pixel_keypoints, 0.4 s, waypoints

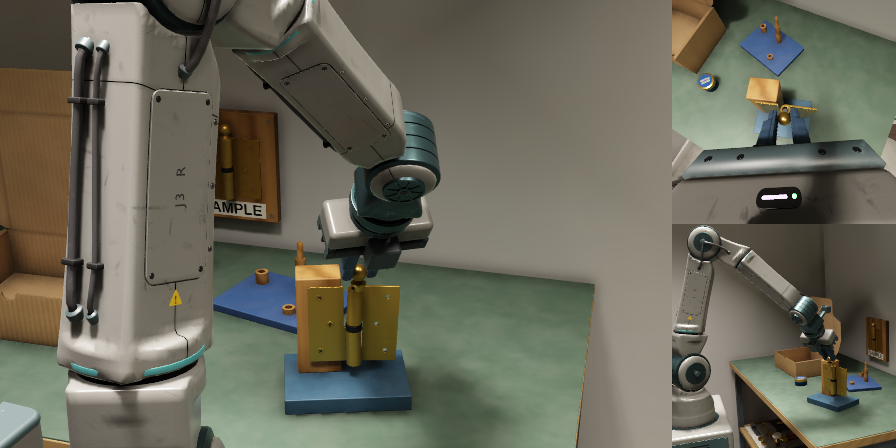R 26 49 1086, -15 50 85, 97 -11 24, 18. Base. Camera 1494, -1 -93 -38

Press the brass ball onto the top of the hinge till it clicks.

R539478509512560511529557507 B500500500
